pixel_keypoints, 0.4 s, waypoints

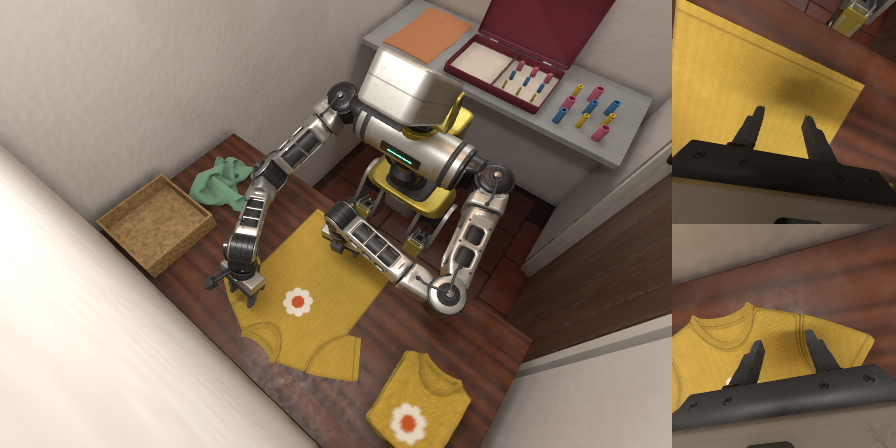R -253 193 943, -20 66 72, -78 -56 30, 56. L 29 72 1008, 9 43 90, 86 42 -28, 52. Base. Camera 1811, 3 -51 -86

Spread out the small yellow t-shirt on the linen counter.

R407579507413629501396606499 L492480561508507561491490559 B500500500
